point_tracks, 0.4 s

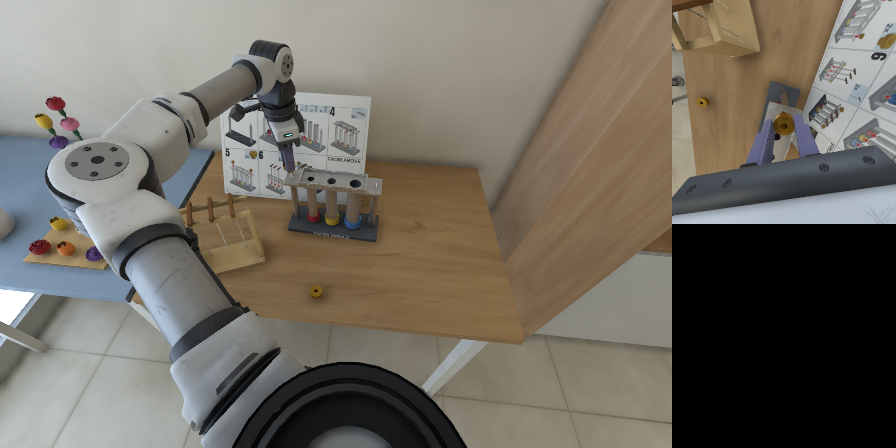R -113 -147 733, 2 65 76, -35 -71 61, 27. Base. Head 6 50. Camera 1459, 0 -64 -77
0: (279.1, 113.8, 0.642)
1: (289.6, 166.5, 0.719)
2: (284.3, 154.6, 0.748)
base: (0.000, 0.000, 0.000)
head: (0.102, 0.872)

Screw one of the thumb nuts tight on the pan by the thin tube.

0: (281.3, 114.8, 0.645)
1: (291.0, 166.7, 0.723)
2: (286.3, 156.1, 0.749)
